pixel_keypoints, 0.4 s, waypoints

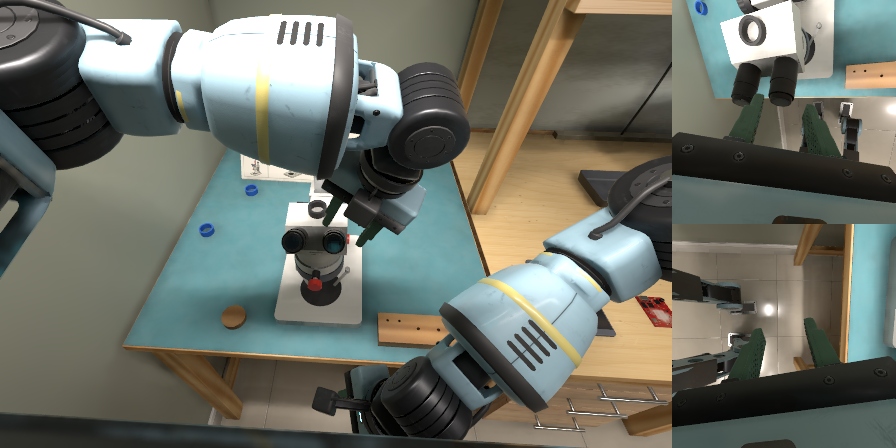R 10 304 484, -41 55 73, -14 -83 54, 46. L 15 5 453, -31 49 81, 85 53 1, 46. Base. Head 3 47. Camera 649, 0 -68 -73

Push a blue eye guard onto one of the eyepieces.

R546774507510827504503752504 L546427510530521506491485507 B572468414 E502500
